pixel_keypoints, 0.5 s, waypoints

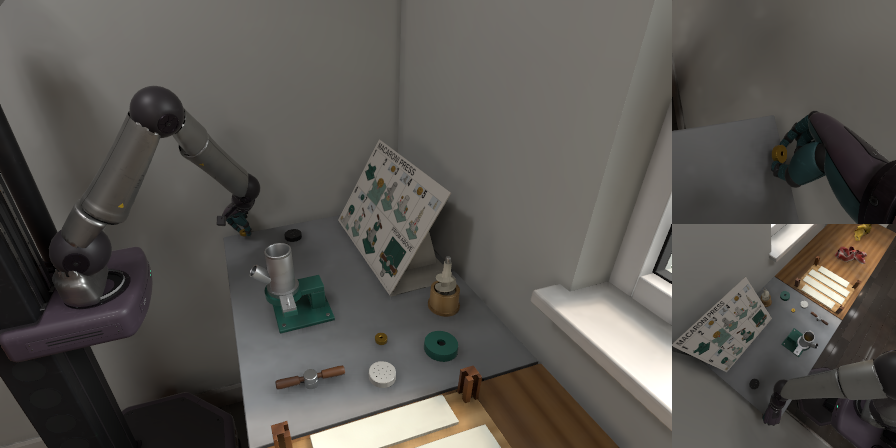R -294 23 1329, 25 66 71, -82 -24 52, 13, tips 15 27 124, 15 66 125, 7 44 65, -10 41 58, -22 41 53. Base. Camera 700, -5 -86 -50

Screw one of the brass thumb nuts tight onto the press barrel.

R391454433413501430410497429t500506499i500494499m500500500r500500500l500500500 B500500500
